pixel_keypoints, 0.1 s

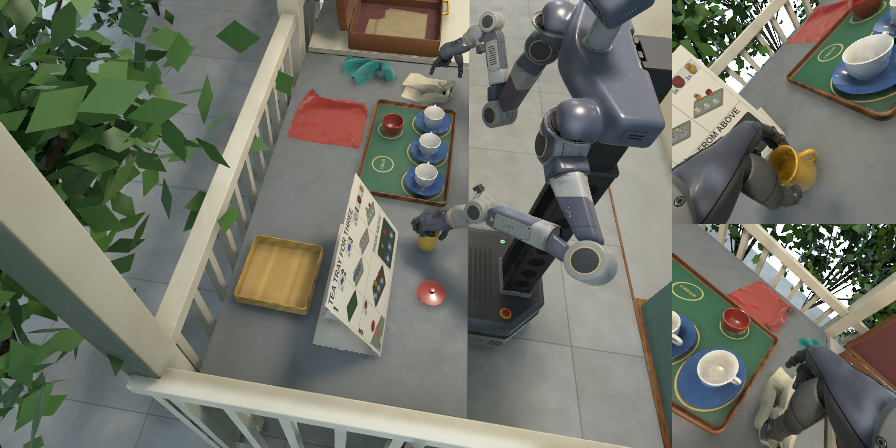R 407 -559 1728, 0 58 82, -98 -14 10, 62, tips 15 -6 124, 15 99 125, 6 44 74, -10 40 66, -21 39 60. L 293 27 1448, 0 57 82, 89 37 -26, 55, tips 15 -12 124, 23 -83 126, 6 -81 125, -10 -40 66, -21 -39 60. Base. Camera 1270, 0 -57 -82

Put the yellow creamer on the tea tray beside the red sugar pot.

R614231500617276500598272500i500499500m500500499r500500499l499500499 L599477500601516502584507499t500490500i500511500m500511500r500500500l500500500 B500500500
